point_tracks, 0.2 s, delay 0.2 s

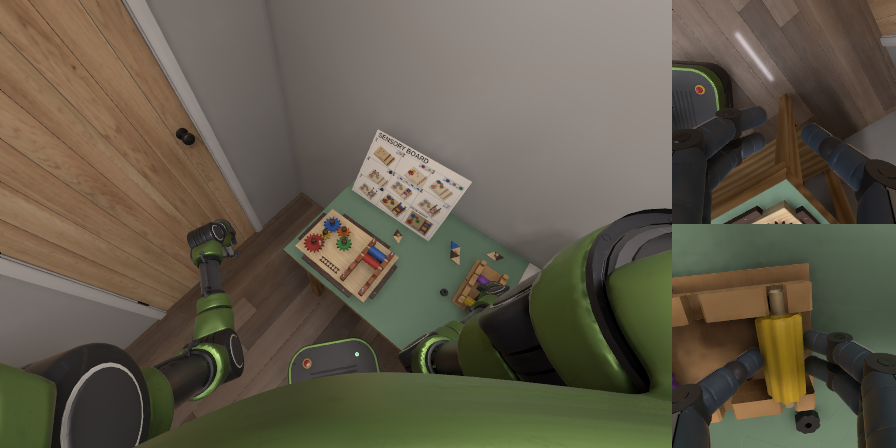R 507 295 964, -4 53 84, -65 63 -43, 29, tips 0 -24 145, 12 22 147, -12 22 146. L -384 87 990, 0 48 88, -13 -87 48, 27, tips 0 22 145, 12 -22 146, -12 -22 146. Base. Camera 1025, 0 -48 -87
0: (491.4, 293.7, 0.862)
1: (476.4, 298.8, 0.974)
2: (470.7, 308.9, 0.953)
3: (0.000, -0.024, 0.145)
4: (0.012, 0.022, 0.147)
5: (-0.012, 0.022, 0.146)
10: (220.5, 231.6, 0.884)
11: (233.0, 240.5, 1.001)
12: (232.3, 251.9, 0.978)
13: (0.000, 0.022, 0.145)
14: (0.012, -0.022, 0.146)
15: (-0.012, -0.022, 0.146)
base: (0.000, 0.000, 0.000)

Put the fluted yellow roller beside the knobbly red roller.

0: (493.0, 292.7, 0.853)
1: (476.8, 299.7, 0.961)
2: (473.0, 306.5, 0.947)
3: (0.000, -0.009, 0.140)
4: (0.012, 0.011, 0.143)
5: (-0.012, 0.012, 0.143)
10: (220.5, 231.6, 0.884)
11: (232.9, 240.5, 1.001)
12: (232.3, 251.9, 0.978)
14: (0.012, -0.021, 0.146)
15: (-0.012, -0.021, 0.147)
